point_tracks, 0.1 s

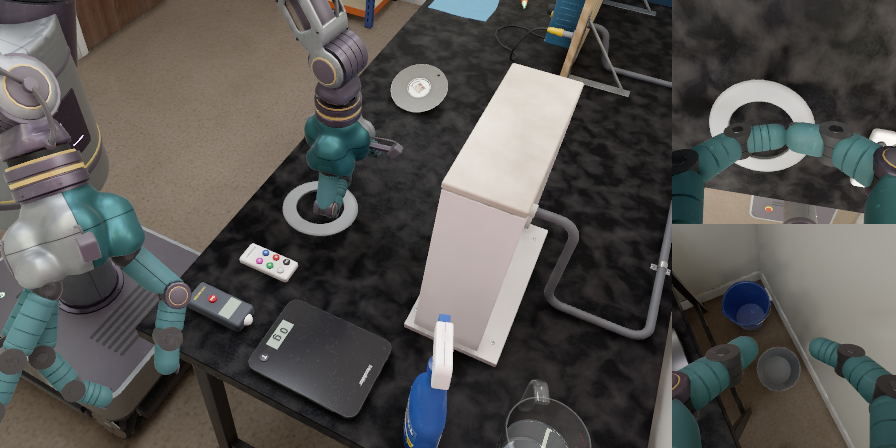R -253 181 730, 30 93 21, -81 36 -46, 56, tips 0 -44 232, 37 164 207, 0 40 234, -37 164 207. L 5 -51 1246, 0 63 77, -32 73 -60, 0, tips 0 16 208, 37 -156 214, 0 -9 210, -37 -161 209. Camera 973, 2 -67 -74
0: (91.6, 281.2, 0.705)
1: (158.3, 355.8, 0.747)
2: (98.4, 385.2, 0.712)
3: (0.000, -0.044, 0.232)
4: (0.037, 0.164, 0.207)
5: (0.000, 0.040, 0.234)
6: (-0.037, 0.164, 0.207)
10: (337.2, 157.5, 1.153)
11: (335.7, 202.1, 1.240)
12: (338.6, 195.3, 1.252)
13: (0.000, 0.016, 0.208)
14: (0.037, -0.156, 0.214)
15: (0.000, -0.009, 0.210)
16: (-0.037, -0.161, 0.209)

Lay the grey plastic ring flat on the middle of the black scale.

0: (91.2, 280.9, 0.705)
1: (158.1, 355.5, 0.747)
2: (97.9, 385.0, 0.712)
4: (0.037, 0.163, 0.206)
5: (0.000, 0.041, 0.234)
10: (336.6, 157.0, 1.158)
11: (334.9, 202.0, 1.244)
12: (338.4, 193.9, 1.258)
13: (0.000, 0.023, 0.208)
14: (0.037, -0.160, 0.210)
15: (0.000, -0.017, 0.211)
16: (-0.037, -0.160, 0.210)
